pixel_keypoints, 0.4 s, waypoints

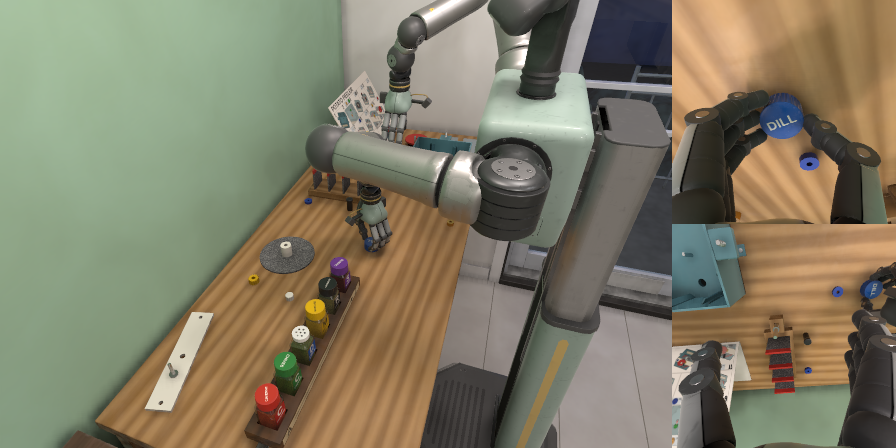R 189 -273 1324, 5 79 61, -37 58 -73, 126, tips 0 -75 145, 23 74 147, 0 74 147, -23 74 147. L 107 48 1302, 6 80 59, -62 -44 65, 41, tips 0 28 145, 23 -24 146, 0 -31 147, -23 -25 146. Base. Camera 859, -5 -80 -60

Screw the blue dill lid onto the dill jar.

R562311500566353500553383500 L528461440520510436535516452t500488497i500505499m500514497r500505499 B500500500
